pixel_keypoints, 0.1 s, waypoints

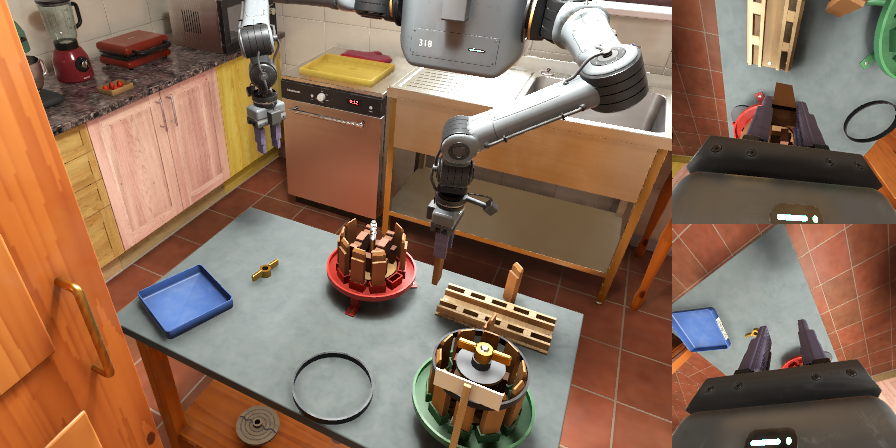R -189 -221 1406, 0 82 57, 72 -40 57, 40. L 253 56 1182, 0 82 58, -48 51 -72, 33. Base. Camera 1731, 0 -82 -58

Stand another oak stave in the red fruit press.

R429321500424387500441377500 L589464509581529519586524498 B500500500
